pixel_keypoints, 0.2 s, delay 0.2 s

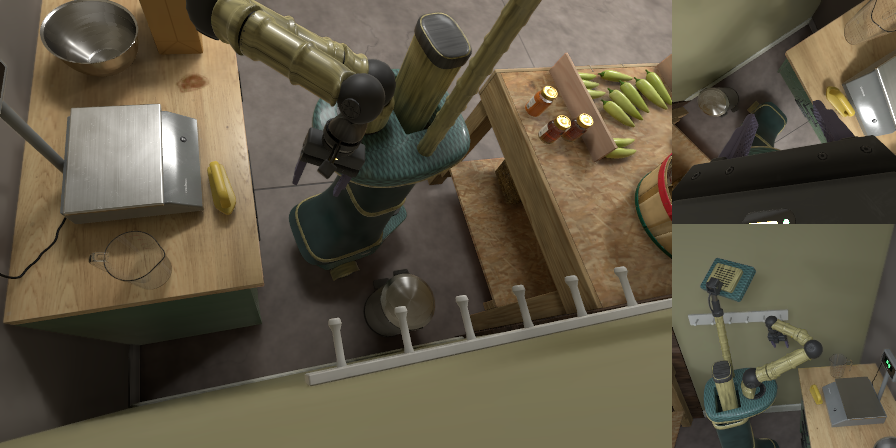R -39 -83 751, -35 52 78, -93 -25 -25, 78. Camera 1004, 15 -37 -92

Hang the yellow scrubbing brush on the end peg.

R458384579460432584421421572
